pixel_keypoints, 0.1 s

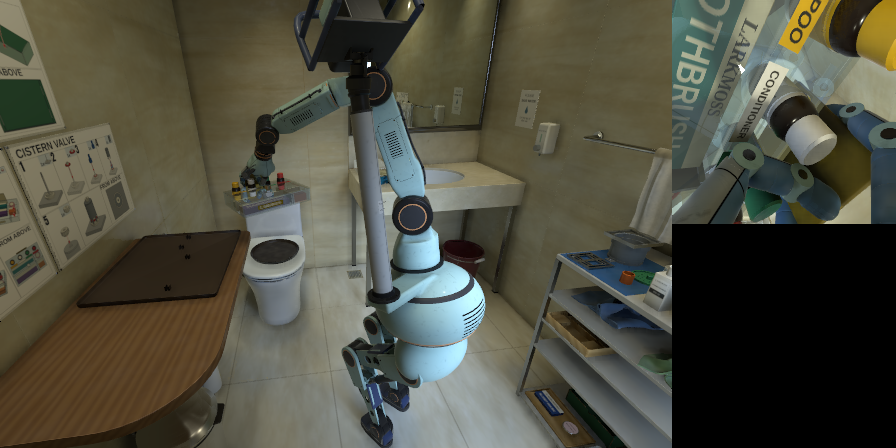R -289 -138 1176, -31 61 73, -53 -75 40, 56, tips 0 29 96, 33 23 148, -33 23 148. Base. Camera 516, -2 -91 -41

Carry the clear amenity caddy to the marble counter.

R425405499425451501418433496t500502505i483490496m516489496 B483480426
